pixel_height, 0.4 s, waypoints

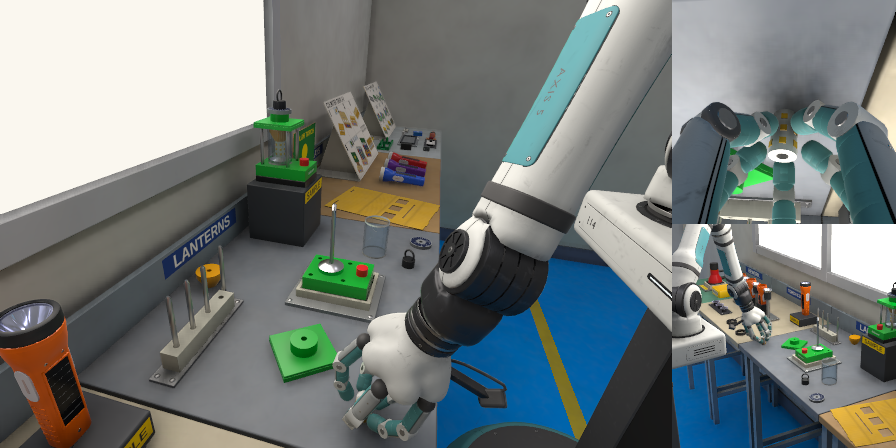R 58 396 320, -34 92 18, -90 -27 -33, 28, tips 0 -21 147, 22 -7 147, 13 18 147, -13 18 147, -21 -7 147. Camera 428, 2 43 90, 100 -5 0

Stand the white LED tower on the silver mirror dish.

R365400032500500500476t500508500i491503500m496494500r504494500l509503500
